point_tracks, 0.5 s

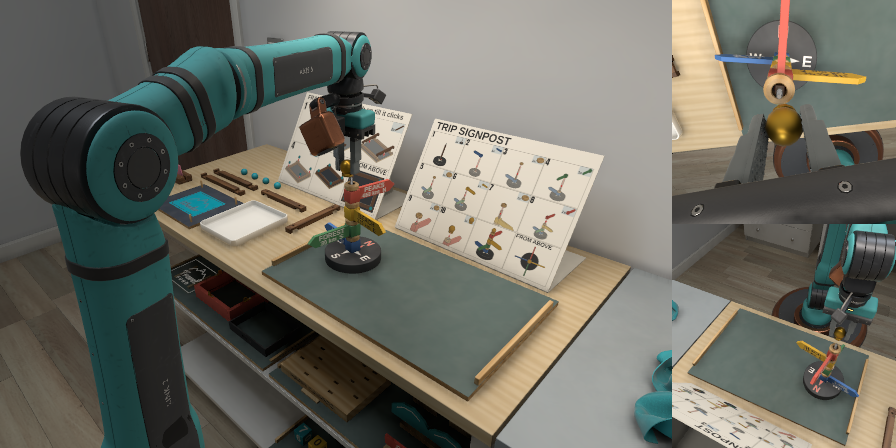R 24 -122 1027, 3 88 47, 77 28 -57, 30. Camera 624, -3 -88 -47
0: (345.3, 108.5, 0.971)
1: (337.4, 162.6, 1.041)
2: (355.8, 167.5, 1.012)

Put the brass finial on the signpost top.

0: (349.8, 109.8, 0.984)
1: (344.0, 163.7, 1.051)
2: (357.7, 167.3, 1.030)
